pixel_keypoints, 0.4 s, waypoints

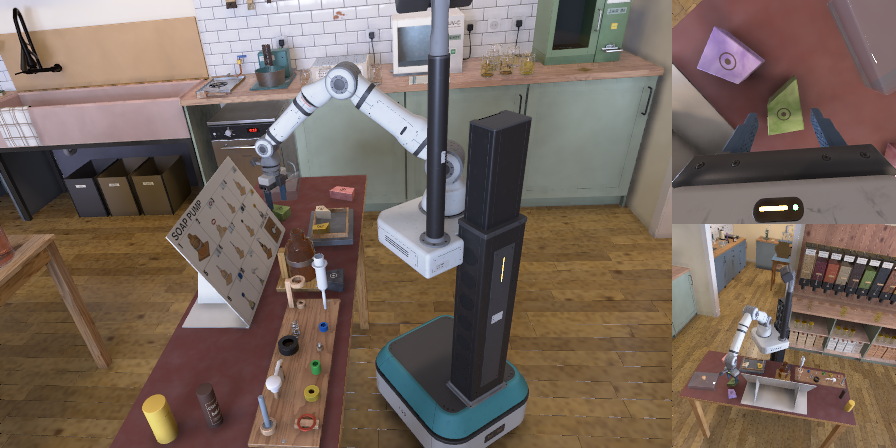R -220 -84 1714, 9 85 51, 53 -48 70, 69. Base. Camera 850, -9 -85 -51

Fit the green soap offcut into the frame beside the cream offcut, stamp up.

R437433509 B500500500
